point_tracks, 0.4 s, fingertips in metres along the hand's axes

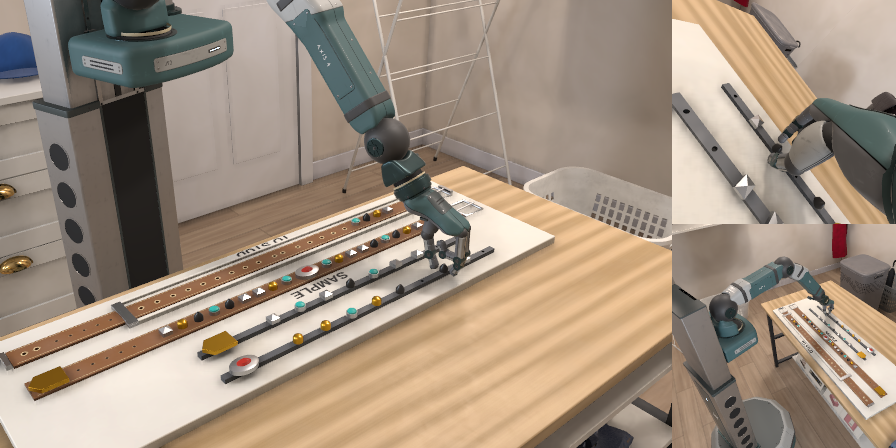R 186 71 1199, 1 89 46, 81 26 -52, 11, tips 15 28 124, 15 66 126, 6 43 74. Base. Camera 1382, 0 -88 -47
0: (448.3, 201.2, 1.143)
1: (435.3, 261.4, 1.207)
2: (451.5, 266.7, 1.191)
3 thumb: (0.015, 0.028, 0.124)
4 index: (0.015, 0.066, 0.126)
5 middle: (0.006, 0.043, 0.074)
base: (0.000, 0.000, 0.000)

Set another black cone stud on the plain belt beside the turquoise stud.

0: (448.2, 201.0, 1.143)
1: (438.2, 262.2, 1.204)
2: (448.6, 265.6, 1.194)
3 thumb: (0.015, 0.037, 0.125)
4 index: (0.016, 0.055, 0.126)
5 middle: (0.006, 0.044, 0.074)
